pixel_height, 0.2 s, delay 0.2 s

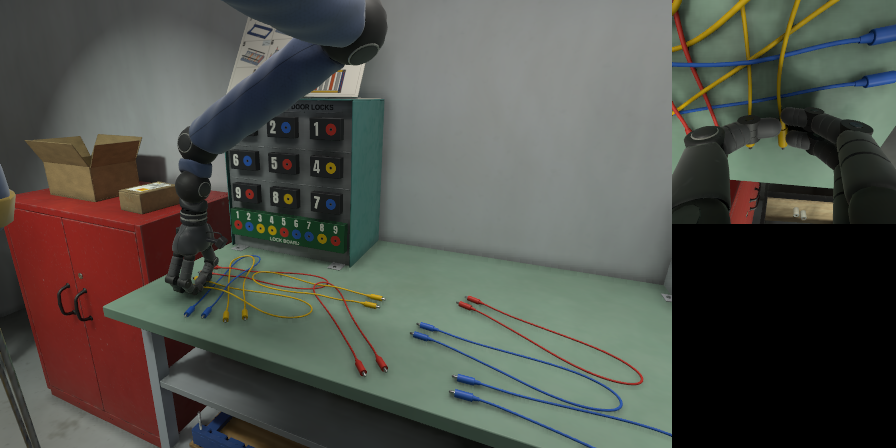R -349 457 876, -10 99 4, -35 0 -94, 2, tips 0 -15 159, 15 5 160, -15 13 160. Base. Camera 464, 0 31 95, 100 -1 0

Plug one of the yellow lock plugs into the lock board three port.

R198270047501533502498t500510495i500494497m500492496 B500500500
